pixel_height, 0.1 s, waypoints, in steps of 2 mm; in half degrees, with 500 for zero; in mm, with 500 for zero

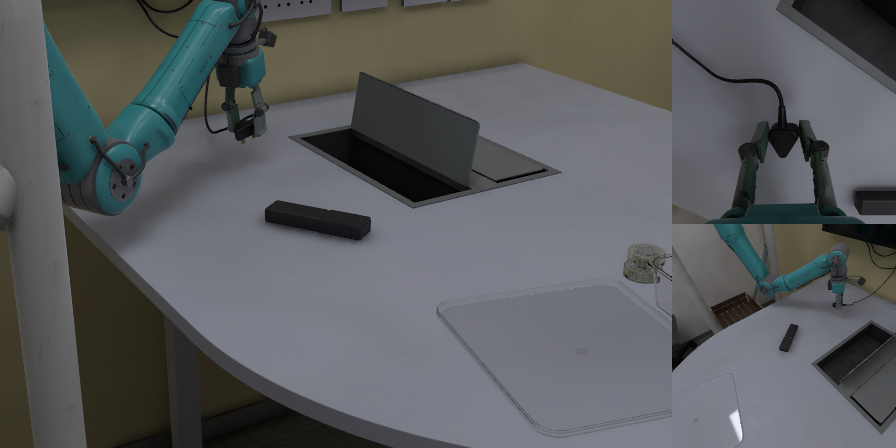R -149 572 1742, 6 98 18, 91 2 -42, 38. Camera 1398, 0 40 92, 100 -1 0

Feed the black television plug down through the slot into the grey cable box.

R286118413490461497487
